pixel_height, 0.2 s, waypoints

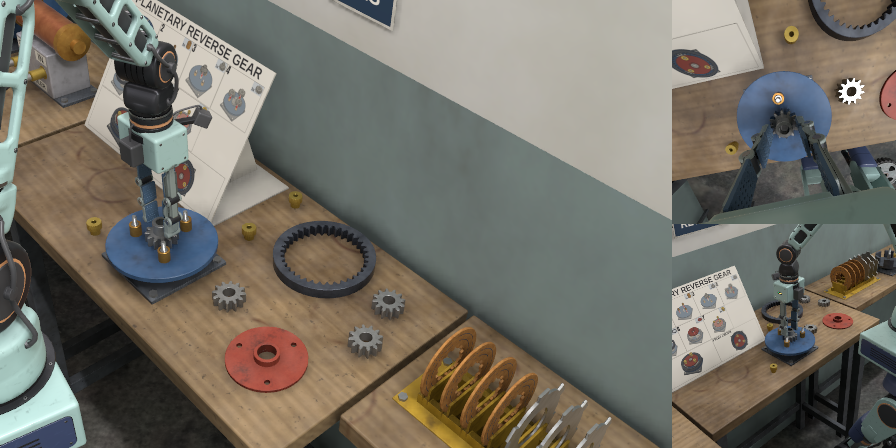R -226 837 1005, 0 100 0, 73 -1 -68, 42. Base. Camera 934, 5 64 77, 100 -7 0

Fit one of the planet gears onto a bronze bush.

R165208116500501500529 B500500500
